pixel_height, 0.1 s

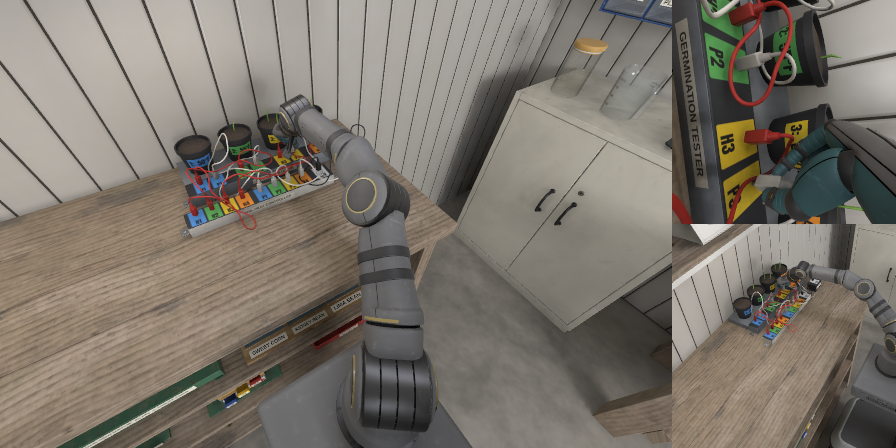R -128 501 747, 27 88 40, -81 -3 59, 4, tips 12 27 104, 14 52 105, 5 36 58. Base. Head -30 49. Camera 570, 0 75 66, 100 0 0

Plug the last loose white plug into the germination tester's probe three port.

R291143073493533525509t501494500i499505500m500500504 B500500500
